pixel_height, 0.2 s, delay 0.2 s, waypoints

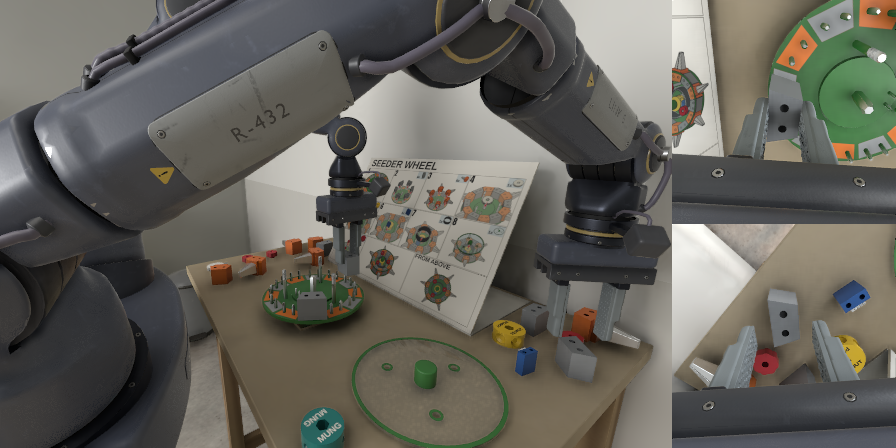R 317 236 369, 0 100 0, -98 0 17, 46. L 19 208 584, 0 100 0, -84 0 -54, 24. Base. Camera 300, 0 24 97, 100 2 0

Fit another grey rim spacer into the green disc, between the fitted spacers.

R579327063500502500500 L346256088500502500476 B500500500
